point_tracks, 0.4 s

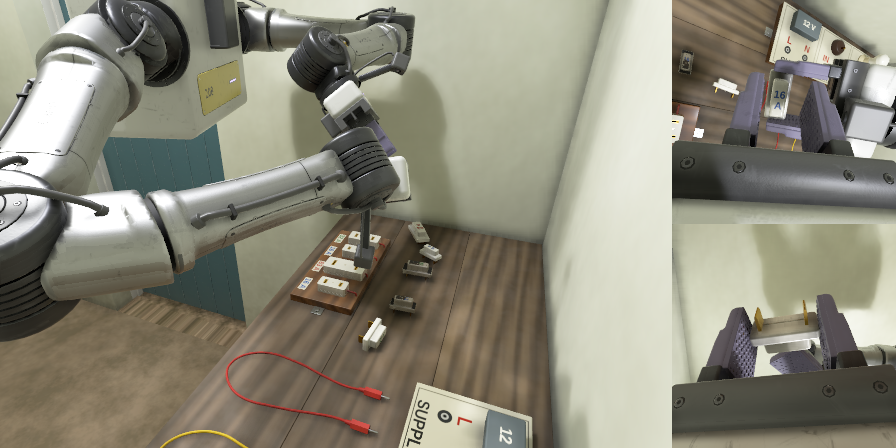R 69 -51 628, 26 5 97, -96 11 25, 51. L 69 -111 628, 56 82 -6, -24 9 -97, 33. Base. Camera 570, -1 -88 -48
0: (366.0, 177.2, 0.513)
1: (403.8, 186.7, 0.620)
2: (357.7, 192.5, 0.637)
10: (335.6, 86.9, 0.635)
11: (377.5, 148.7, 0.602)
12: (382.1, 151.5, 0.654)
base: (0.000, 0.000, 0.000)

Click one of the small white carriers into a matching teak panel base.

0: (366.0, 177.2, 0.512)
1: (400.5, 187.0, 0.621)
2: (360.9, 192.1, 0.636)
10: (337.5, 106.3, 0.638)
11: (380.8, 169.2, 0.621)
12: (382.5, 169.7, 0.640)
